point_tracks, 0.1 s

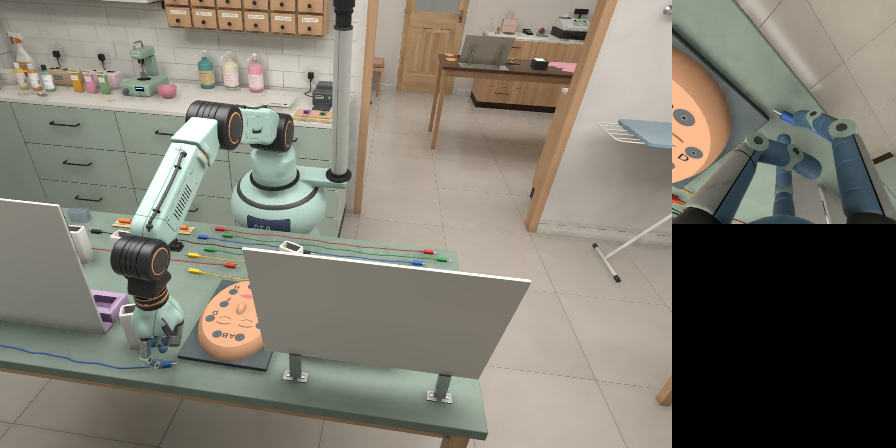R -354 272 875, -4 84 54, -98 7 -17, 31, tips 0 29 102, 18 10 147, -18 10 147. Base. Camera 755, 4 -84 -54
0: (155.0, 311.0, 0.810)
1: (178.7, 351.3, 0.879)
2: (153.3, 354.2, 0.870)
3: (0.000, 0.029, 0.102)
4: (0.018, 0.010, 0.147)
5: (-0.018, 0.010, 0.147)
base: (0.000, 0.000, 0.000)

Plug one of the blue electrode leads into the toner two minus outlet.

0: (155.3, 312.6, 0.813)
1: (178.8, 352.6, 0.882)
2: (153.6, 355.5, 0.873)
3: (0.000, 0.028, 0.102)
4: (0.018, 0.011, 0.147)
5: (-0.018, 0.011, 0.147)
